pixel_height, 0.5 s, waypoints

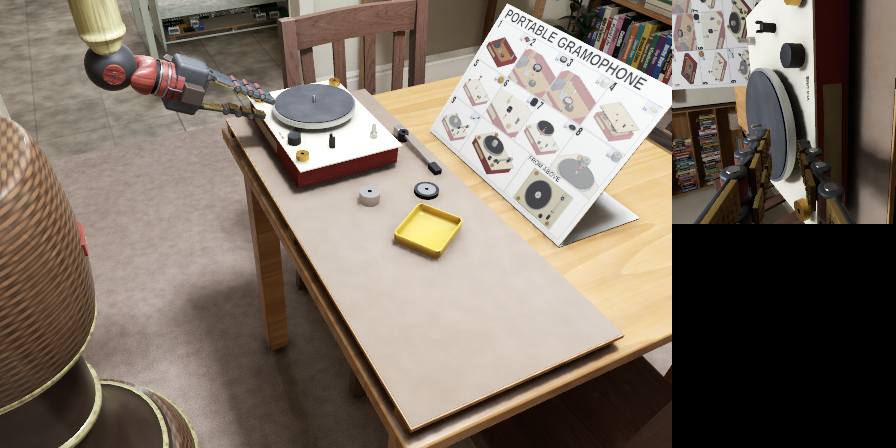R -151 529 974, 81 46 37, -42 89 -18, 26. Base. Camera 658, 0 65 76, 100 0 0

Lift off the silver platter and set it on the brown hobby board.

R266109115503500492500 B500500500
